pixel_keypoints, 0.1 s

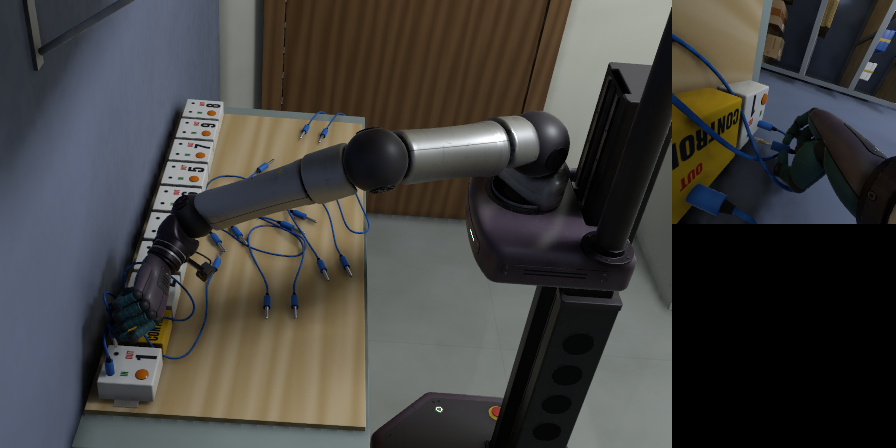R -370 171 1354, -85 52 -5, 40 59 -70, 2, tips 18 34 106, 18 57 108, 7 45 62, -10 43 56, -22 42 51. Base. Camera 1111, 7 -79 -61

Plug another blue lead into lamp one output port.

R336600502271653500274663503t500506497i501492496m500500500r500500500l501499501 B500500500
